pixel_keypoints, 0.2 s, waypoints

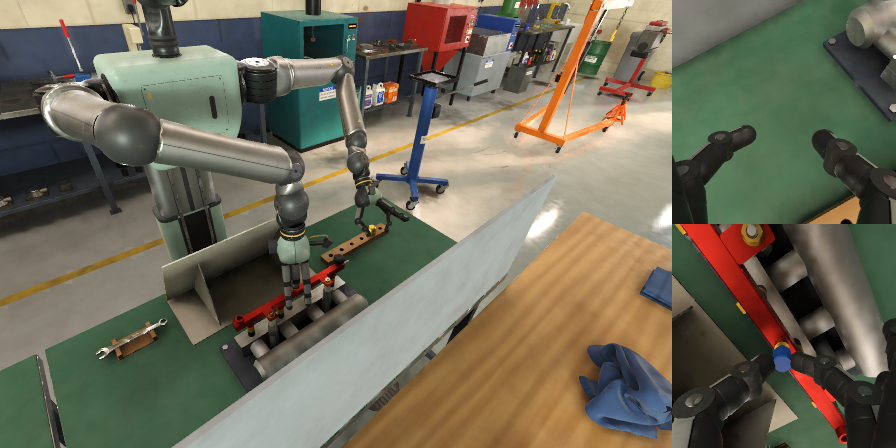R -109 145 876, -5 83 56, 24 56 -80, 10, tips 0 -16 144, 23 82 144, 0 12 145, -23 84 143. L 135 18 1111, 26 96 -12, -97 26 -3, 44, tips 0 32 145, 23 -99 132, 0 -30 147, -23 -103 129. Base. Camera 833, 5 -79 -61

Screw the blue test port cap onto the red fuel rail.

R456530504457581499458588508t500515493i500500500m500479489r500506497 L530455500531509500548504500t500500500i500495495m500500500r500500500 B500500500
